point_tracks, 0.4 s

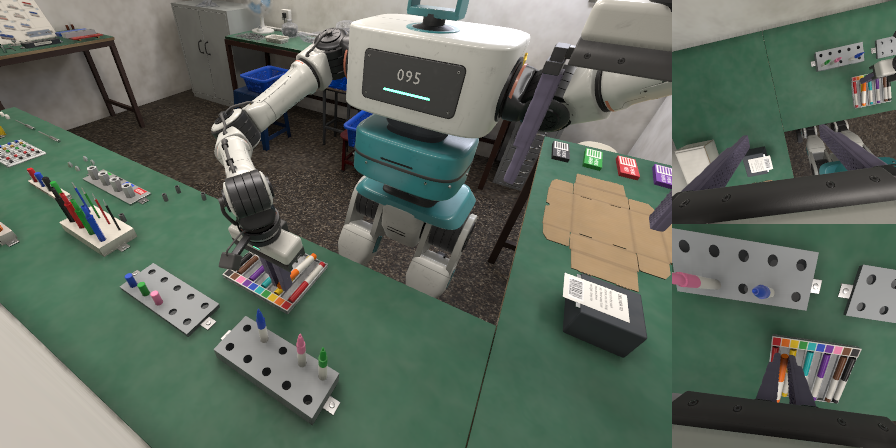R -114 121 683, 7 64 76, -86 -36 38, 14. L 264 -35 348, -3 76 65, -82 -39 42, 128. Base. Camera 604, 3 -76 -65
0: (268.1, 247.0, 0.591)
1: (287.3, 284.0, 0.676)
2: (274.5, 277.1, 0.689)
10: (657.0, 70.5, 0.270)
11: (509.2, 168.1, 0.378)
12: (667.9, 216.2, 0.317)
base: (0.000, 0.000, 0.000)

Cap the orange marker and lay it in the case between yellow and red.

0: (267.0, 248.3, 0.593)
1: (284.5, 282.9, 0.681)
2: (277.0, 278.9, 0.689)
10: (657.5, 69.8, 0.270)
11: (509.4, 167.7, 0.378)
12: (668.3, 215.7, 0.317)
